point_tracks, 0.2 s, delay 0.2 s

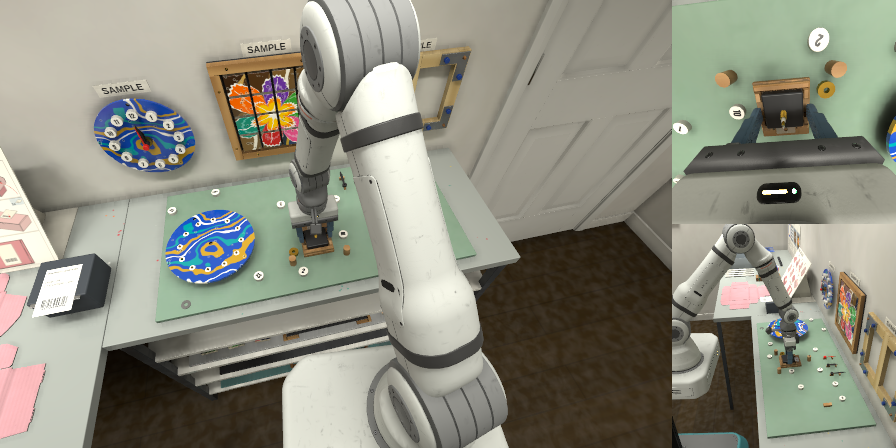R -53 28 857, 0 59 80, -97 18 -13, 64. Base. Head -7 53. Camera 747, 0 -60 -80
0: (311.7, 204.1, 0.760)
1: (330.3, 230.6, 0.862)
2: (298.5, 236.7, 0.851)
base: (0.000, 0.000, 0.000)
head: (-0.119, 0.930)

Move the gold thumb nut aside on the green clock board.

0: (311.1, 199.0, 0.745)
1: (330.2, 226.6, 0.847)
2: (297.8, 232.8, 0.836)
head: (-0.117, 0.929)
